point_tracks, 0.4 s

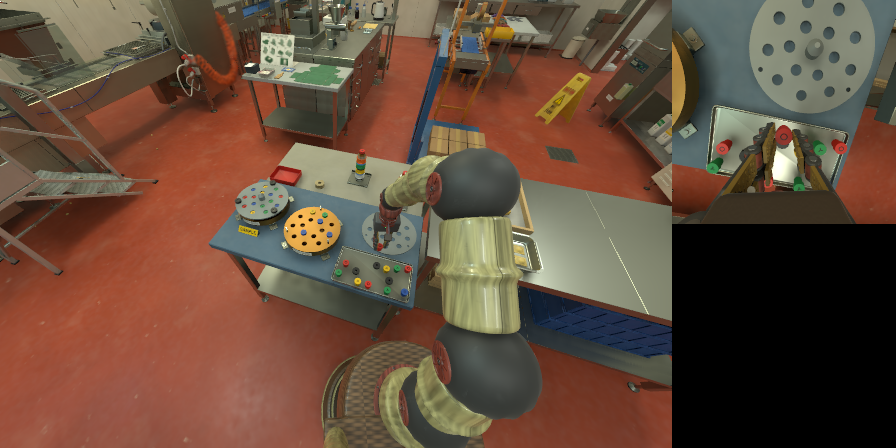R 188 85 946, 1 61 79, 100 4 -4, 26. Camera 1761, 0 -62 -79
0: (384.2, 226.0, 0.851)
1: (374.0, 242.8, 0.947)
2: (384.9, 243.3, 0.945)

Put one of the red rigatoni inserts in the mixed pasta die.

0: (363.0, 212.1, 0.873)
1: (356.1, 230.0, 0.969)
2: (364.6, 230.4, 0.967)
